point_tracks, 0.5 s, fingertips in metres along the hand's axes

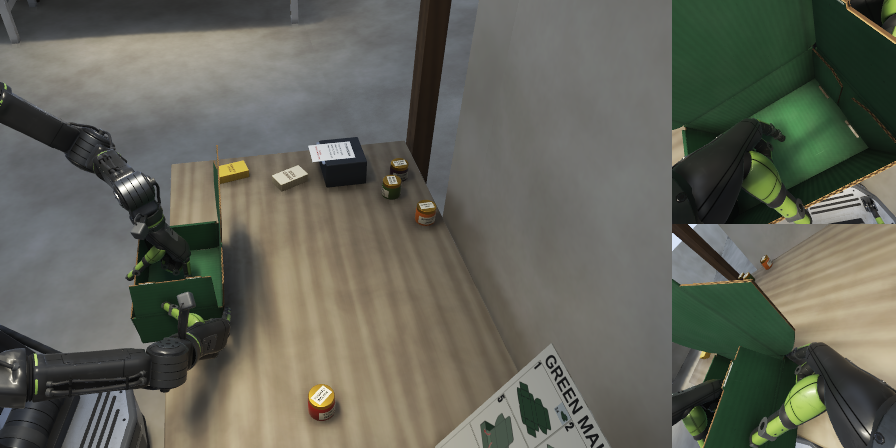R -271 175 1175, -47 -26 85, 85 13 51, 77, tips 25 -18 121, 22 107 124, 5 40 64, -9 37 59, -21 38 54. L -375 126 1286, -37 83 42, -89 -20 -40, 74, tips 15 21 120, 20 -95 126, 6 -40 64, -9 -38 58, -21 -37 55. Base. Camera 989, 1 -75 -67
0: (215.7, 337.3, 1.074)
1: (173.5, 310.4, 1.151)
2: (221.0, 313.0, 1.200)
3 thumb: (0.025, -0.018, 0.121)
4 index: (0.022, 0.107, 0.124)
5 middle: (0.005, 0.040, 0.064)
6 ring: (-0.009, 0.037, 0.059)
7 little: (-0.021, 0.038, 0.054)
10: (176.4, 235.7, 1.236)
11: (139.6, 277.6, 1.267)
12: (183.3, 284.7, 1.305)
13 thumb: (0.015, 0.021, 0.120)
14 index: (0.020, -0.095, 0.126)
15 middle: (0.006, -0.040, 0.064)
16 ring: (-0.009, -0.038, 0.058)
17 little: (-0.021, -0.037, 0.055)
base: (0.000, 0.000, 0.000)

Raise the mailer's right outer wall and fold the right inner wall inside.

0: (213.9, 336.0, 1.074)
1: (172.9, 304.7, 1.148)
2: (216.8, 312.6, 1.199)
3 thumb: (0.027, -0.017, 0.121)
4 index: (0.018, 0.103, 0.125)
6 ring: (-0.010, 0.037, 0.059)
7 little: (-0.020, 0.037, 0.055)
10: (177.4, 239.2, 1.243)
11: (138.6, 279.7, 1.272)
12: (182.7, 287.8, 1.312)
13 thumb: (0.016, 0.018, 0.121)
14 index: (0.022, -0.103, 0.124)
16 ring: (-0.009, -0.038, 0.059)
17 little: (-0.020, -0.037, 0.054)
base: (0.000, 0.000, 0.001)
